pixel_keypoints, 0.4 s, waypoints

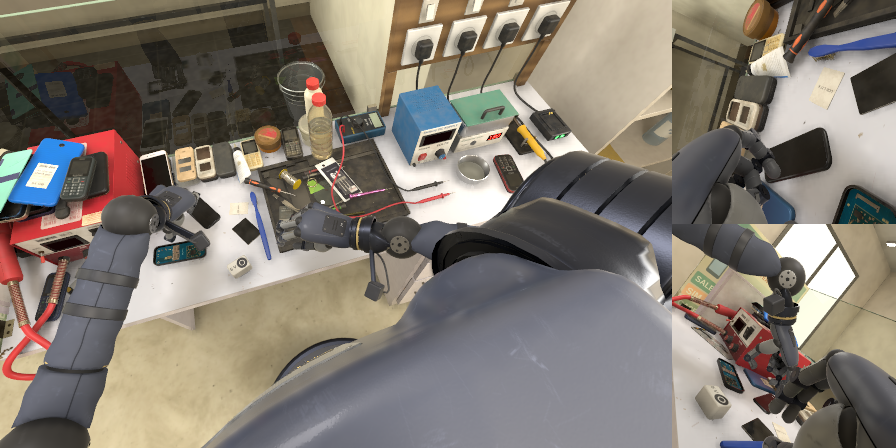R -90 36 630, -63 23 74, -75 -44 -50, 18, tips 15 30 124, 24 63 125, 7 63 125, -10 40 66, -22 39 59. L -341 -3 704, -35 43 83, -26 81 -52, 25, tips 17 -19 107, 17 -75 108, 6 -43 74, -10 -40 66, -21 -39 59. Base. Head -35 62. Camera 661, 0 -46 -89

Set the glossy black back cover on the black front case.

R491505500463532502445518498t500500500i500500500m500500500r500500500l500500500 L337427540349484546366461540t500500500i500499500m500500500r500500500l500500500 B500500500
